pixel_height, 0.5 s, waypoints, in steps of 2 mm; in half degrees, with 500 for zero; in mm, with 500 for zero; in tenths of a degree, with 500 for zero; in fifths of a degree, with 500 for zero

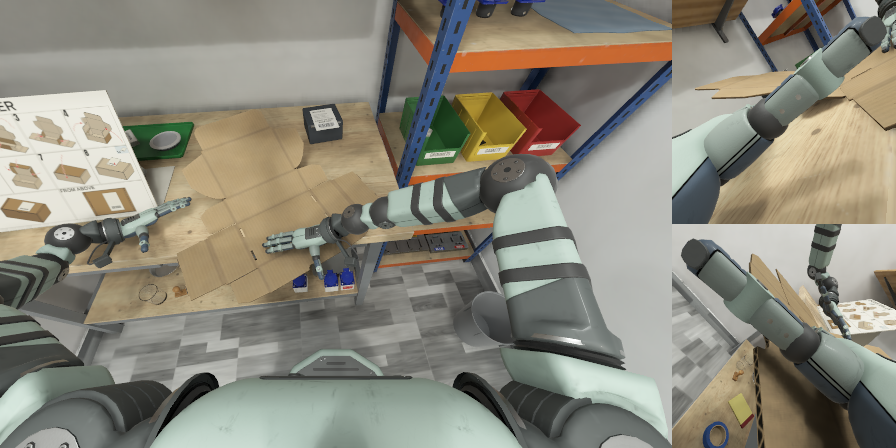R -98 583 292, -31 95 -1, -95 -31 -7, 81, tips 103 1 27, 23 124 77, 4 133 81, -14 125 78. L -433 554 349, 54 83 12, -51 44 -74, 81, tips 103 -2 27, 22 -121 81, 4 -130 84, -15 -121 82. Base. Head 0 56. Camera 1443, 0 83 56, 100 0 0

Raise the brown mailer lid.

R300255425499500496500t500499500i498493509m498486515r498492510 L179229443500500500500t500501499i500500500m500500500r500500500 B500500500
